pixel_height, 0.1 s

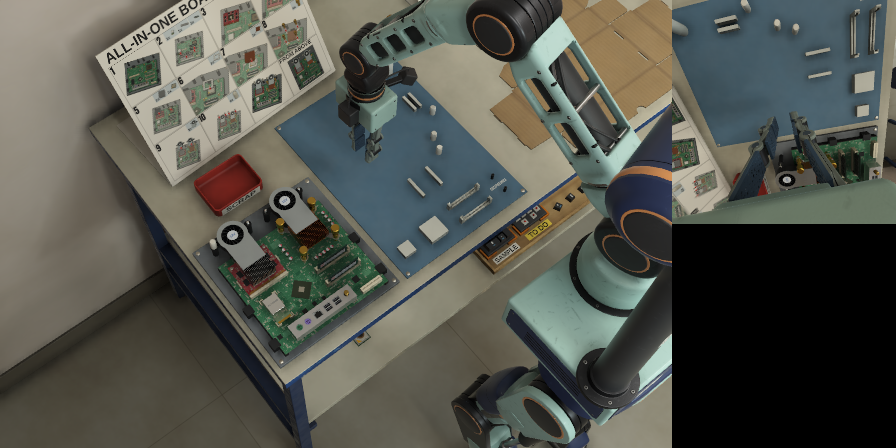R 29 1420 909, 0 100 0, 66 0 -75, 24. Base. Camera 1521, -2 88 47, 100 2 0

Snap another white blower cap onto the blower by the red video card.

R388133102500495499500 B500500500
